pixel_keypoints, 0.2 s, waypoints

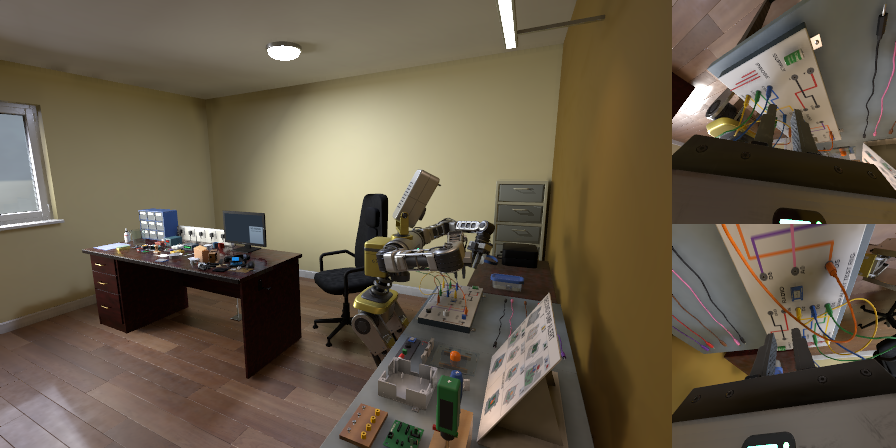R 563 233 1555, 26 83 49, -89 2 45, 22. L 696 212 1741, -36 93 -5, 36 9 -93, 22. Base. Camera 671, -2 -99 -17

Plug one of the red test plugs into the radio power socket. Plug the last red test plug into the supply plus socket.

R634544481641579472631580471 L648526481647562484641559484 B500500500
